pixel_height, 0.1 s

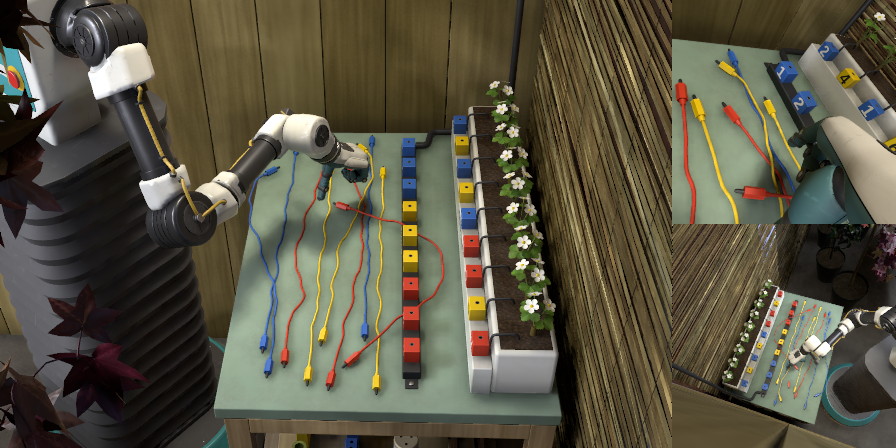R -25 1171 1499, -5 100 7, 80 0 60, 71, tips 15 -12 123, 15 105 124, 7 43 74, -9 40 65, -21 39 60. Base. Camera 1242, -2 65 76, 100 4 0

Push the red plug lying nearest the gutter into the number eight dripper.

R343184071501495500486t500514501i500488501m500500500l500500500 B500500500
